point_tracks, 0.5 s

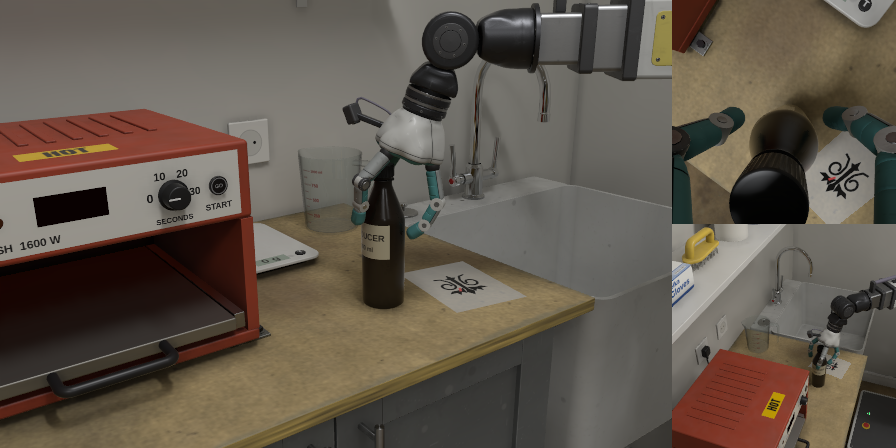R 65 -12 925, -31 89 33, 73 0 68, 75, tips 0 -46 147, 40 23 147, -39 22 147. Camera 401, -2 -95 -31
0: (413.3, 132.9, 0.885)
1: (358.1, 214.0, 0.892)
2: (405.5, 214.7, 0.957)
3: (0.000, -0.046, 0.147)
4: (0.040, 0.023, 0.147)
5: (-0.039, 0.022, 0.147)

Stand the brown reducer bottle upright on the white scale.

0: (413.7, 132.8, 0.885)
1: (360.8, 213.5, 0.896)
2: (402.5, 214.4, 0.954)
3: (0.000, -0.041, 0.147)
4: (0.035, 0.021, 0.147)
5: (-0.034, 0.019, 0.147)
